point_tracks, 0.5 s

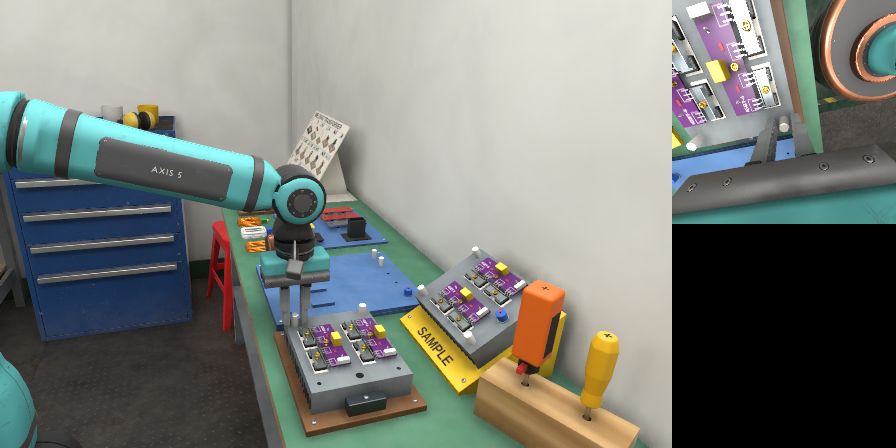R -73 162 813, -3 93 35, -95 8 -29, 21. Base. Camera 497, 3 -93 -36
0: (294.0, 252.9, 0.771)
1: (305.0, 313.4, 0.819)
2: (282.5, 316.5, 0.807)
base: (0.000, 0.000, 0.000)

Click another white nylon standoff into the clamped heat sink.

0: (300.1, 231.0, 0.775)
1: (310.7, 292.5, 0.823)
2: (288.4, 295.3, 0.811)
